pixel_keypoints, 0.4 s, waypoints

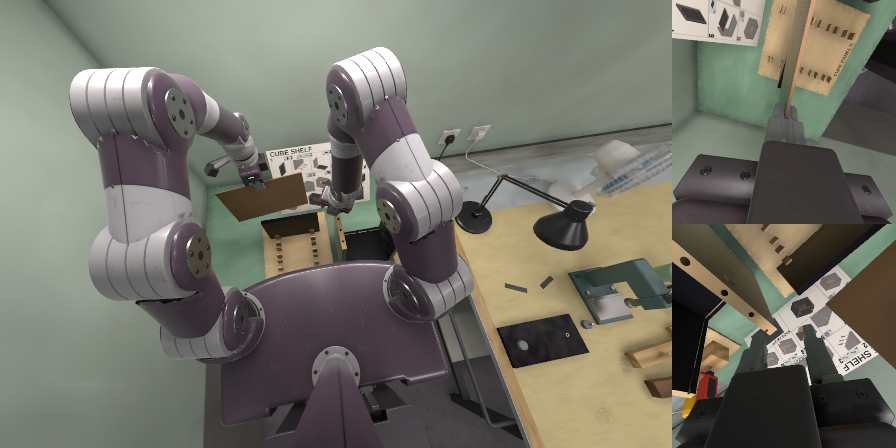R -14 -58 812, -17 13 98, -94 -33 -12, 44. L -229 -116 742, 0 40 92, 30 88 -38, 3. Base. Camera 1840, 0 -41 -91

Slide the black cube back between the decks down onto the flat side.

R501467504493473504482450483 L376428360397469383394464379 B500500500
